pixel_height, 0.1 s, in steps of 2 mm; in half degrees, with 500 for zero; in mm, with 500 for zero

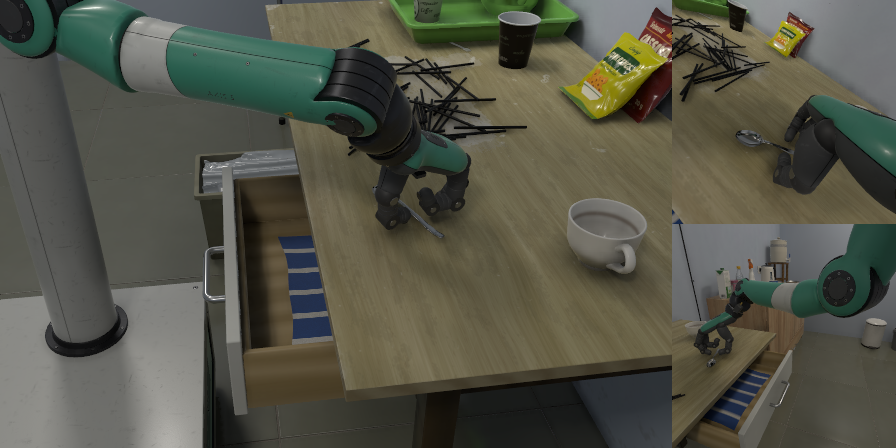R 108 511 765, -6 99 15, 89 -2 45, 12, tips 24 36 133, 26 81 135, 9 54 93. Camera 1255, 0 56 83, 100 0 0

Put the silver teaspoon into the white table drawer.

R416222369500500500500t500500500i500500500m500500500
